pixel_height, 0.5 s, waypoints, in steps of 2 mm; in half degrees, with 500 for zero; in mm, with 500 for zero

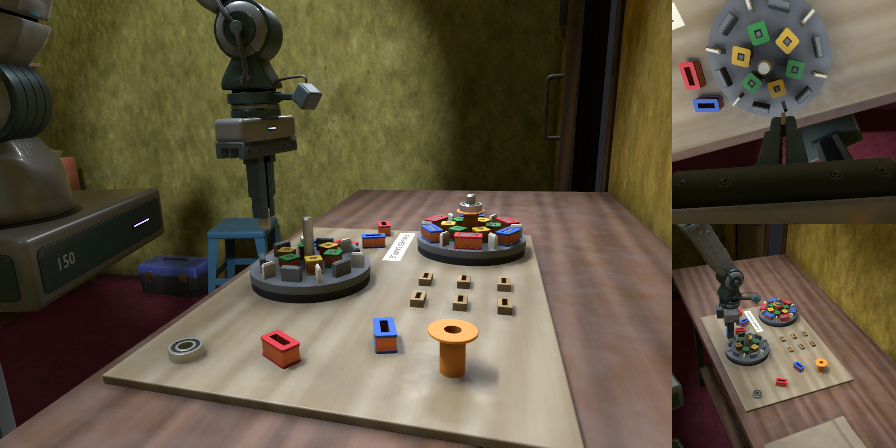R -105 135 634, -1 100 0, -50 0 -87, 4. Camera 1042, -1 25 97, 100 5 0

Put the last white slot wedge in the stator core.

R262234435500476501496
